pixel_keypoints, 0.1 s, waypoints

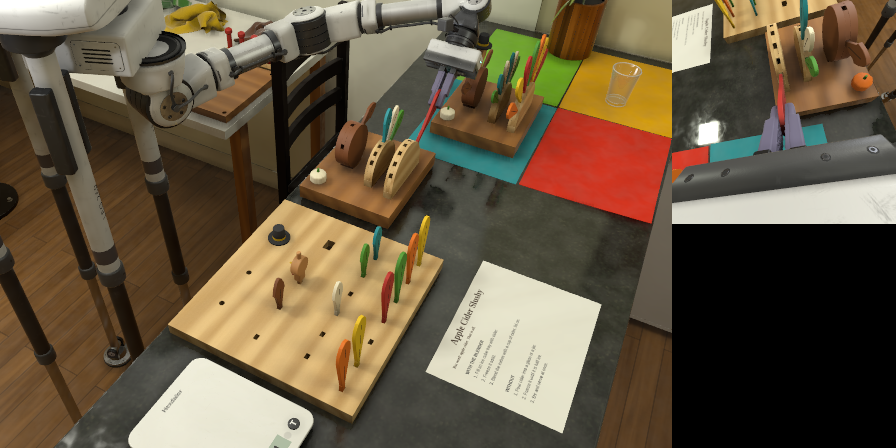R 211 -258 1319, -37 93 -2, -88 -34 34, 5. Base. Camera 844, 2 -73 -68

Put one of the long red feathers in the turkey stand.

R617245498600325499592322497 B500500500
